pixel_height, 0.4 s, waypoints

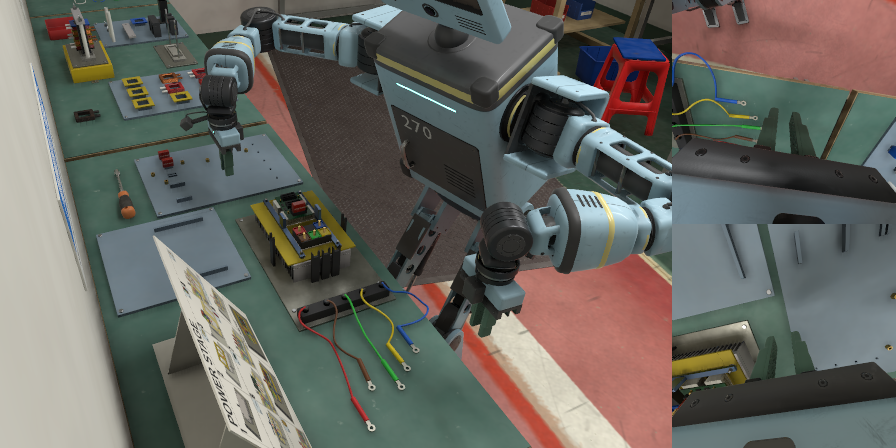R -245 808 1271, 1 100 0, -44 0 90, 22. L 281 768 721, -1 100 -1, 38 0 -93, 17. Base. Camera 911, 2 61 79, 100 -3 0

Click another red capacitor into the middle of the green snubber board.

R188155079500499501500 L480324143 B500500500
